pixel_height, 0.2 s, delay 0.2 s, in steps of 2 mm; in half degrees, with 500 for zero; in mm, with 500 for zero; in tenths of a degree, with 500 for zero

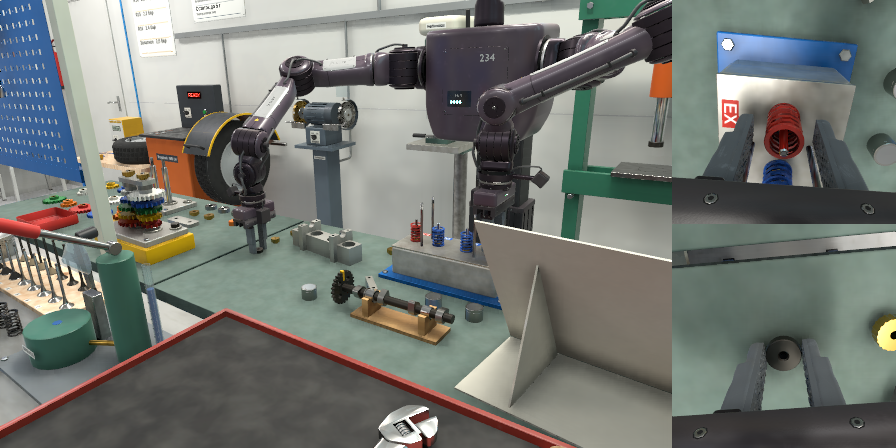R -236 483 1254, 0 100 0, 61 0 79, 27. L 309 389 973, 0 100 -1, -61 -1 -79, 45. Base. Camera 1360, -2 32 95, 100 5 0

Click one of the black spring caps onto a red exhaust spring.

R258245440499500500473 L492239488500500500500 B500500500
